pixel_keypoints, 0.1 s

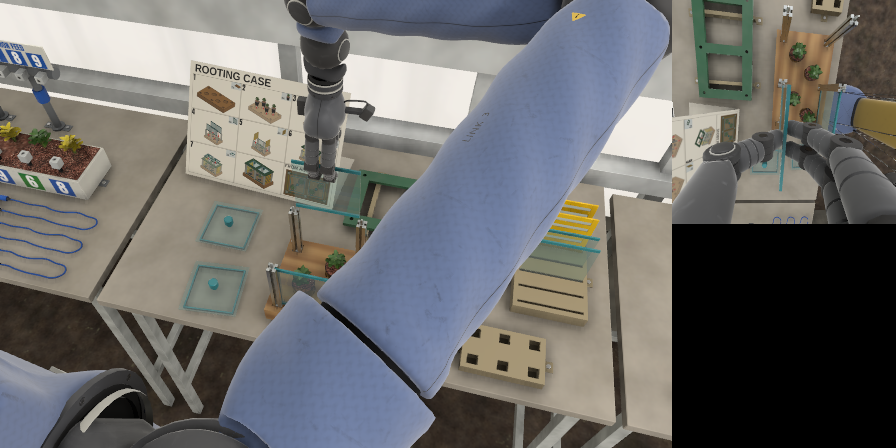R -19 -109 1070, 0 66 75, -23 73 -64, 0, tips 0 -11 176, 15 10 177, -15 9 178. Base. Camera 1111, -1 -61 -79

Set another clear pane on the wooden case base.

R489350510491417510488428510t500522489i500483492m500482492 B500500500
